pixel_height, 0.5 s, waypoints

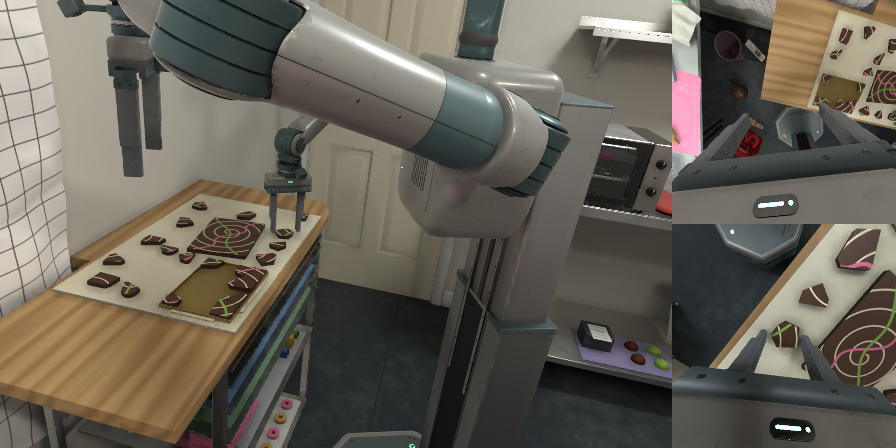R -92 601 1322, 0 100 0, -94 0 -34, 64. L -265 222 708, 0 100 0, -14 0 99, 128. Base. Camera 634, 4 40 92, 100 -10 0

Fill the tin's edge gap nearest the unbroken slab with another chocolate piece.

R284228029500500500500 L143153413500500500500 B500500500
